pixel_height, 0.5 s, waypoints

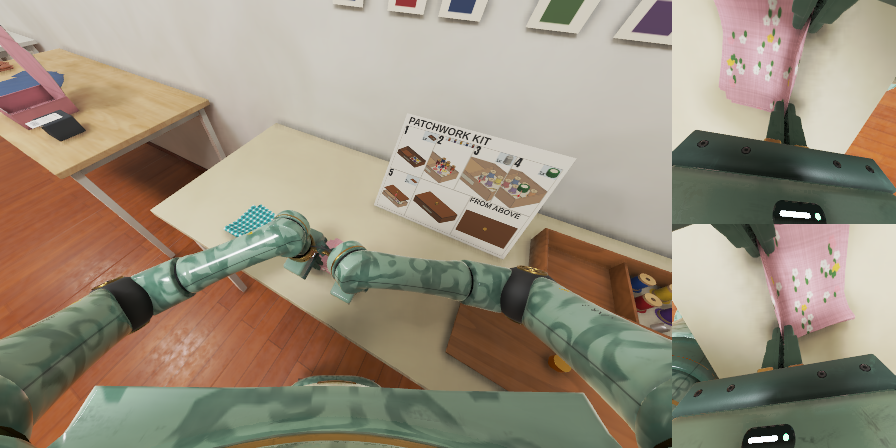R 38 561 236, 4 96 28, 47 -26 84, 3. L -51 561 286, 21 96 17, -47 25 -84, 3. Base. Head 1 53. Camera 595, 0 80 60, 100 0 0

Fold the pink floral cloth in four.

R347287023500500500502 L314269022500500500501 B500499500
